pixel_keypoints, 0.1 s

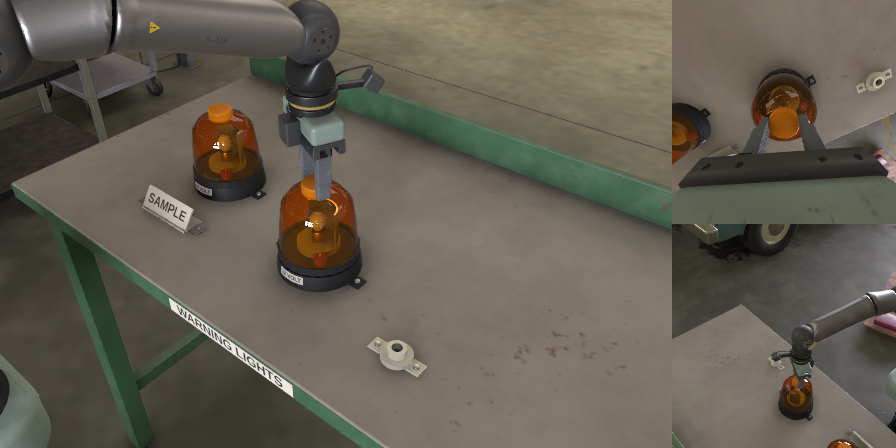R -29 -61 916, 2 79 61, 41 55 -73, 42. Camera 662, -2 -79 -61

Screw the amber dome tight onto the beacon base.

R476325502480422500478453503
